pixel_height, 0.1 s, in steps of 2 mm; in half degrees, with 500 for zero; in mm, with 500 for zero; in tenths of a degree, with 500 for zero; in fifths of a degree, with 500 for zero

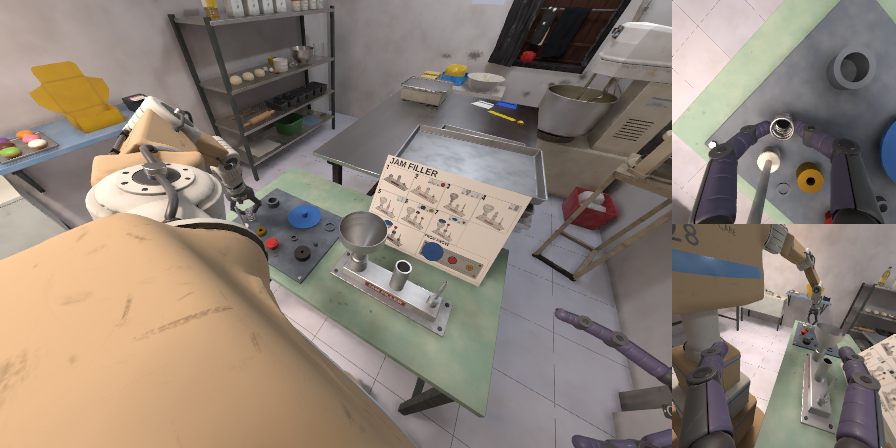R 310 342 58, -91 14 39, 36 -16 92, 126, tips 0 -74 146, 0 74 147. L -340 602 637, -6 97 25, 97 -1 25, 22, tips 0 18 146, 0 -21 146. Base. Head 54 47. Camera 1438, 0 73 69, 100 0 0

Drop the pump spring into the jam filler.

R576372548500500500500 L248207427501504500485t500491497i500514495
